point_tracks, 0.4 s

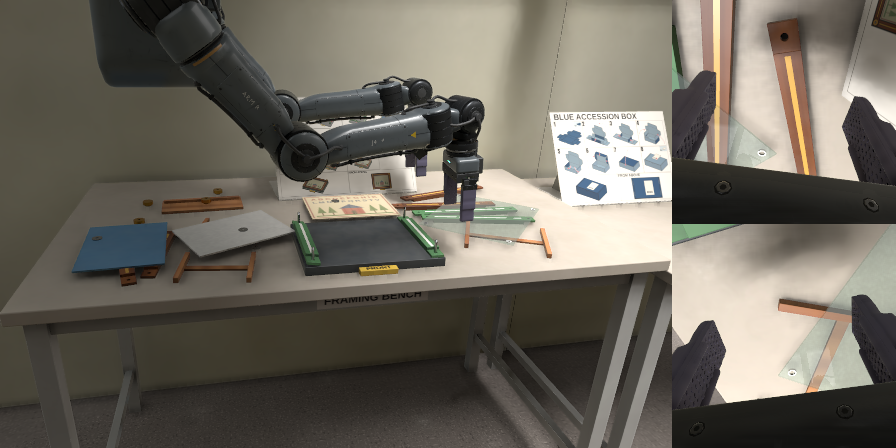R 273 -38 1162, 5 91 40, -14 -39 91, 94. L 224 -160 1466, 4 93 36, -14 -35 93, 94. Base. Camera 485, 3 -93 -37
0: (459.7, 153.9, 1.114)
1: (466.5, 215.5, 1.110)
2: (448.6, 197.1, 1.214)
10: (415.0, 123.7, 1.423)
11: (409.0, 161.5, 1.519)
12: (420.5, 171.5, 1.413)
base: (0.000, 0.000, 0.000)

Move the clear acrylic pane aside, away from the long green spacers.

0: (464.3, 160.3, 1.119)
1: (478.8, 220.2, 1.120)
2: (460.5, 200.3, 1.223)
10: (418.9, 128.6, 1.427)
11: (419.3, 165.8, 1.522)
12: (431.8, 174.9, 1.415)
